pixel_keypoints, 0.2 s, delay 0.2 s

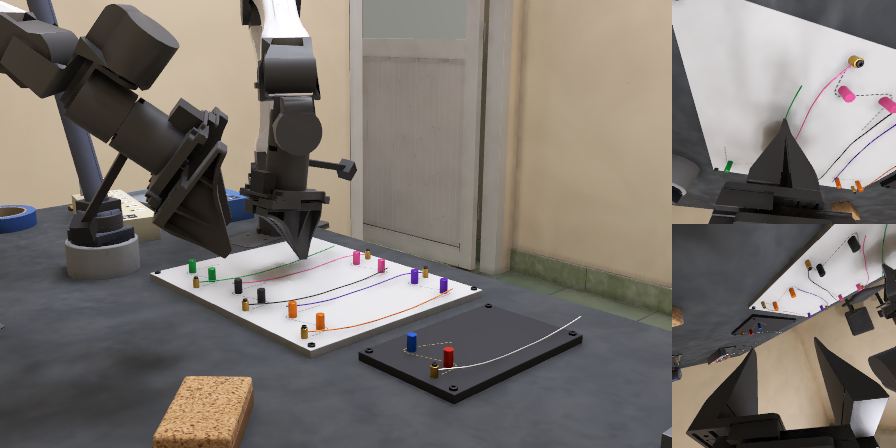R -122 8 819, 78 53 34, -12 -41 91, 75. L -45 38 1091, -10 98 16, 68 18 -71, 0. Camera 330, -1 -97 -25

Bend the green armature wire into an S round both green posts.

R286416500383540500385484500 L475406498472534499463530499
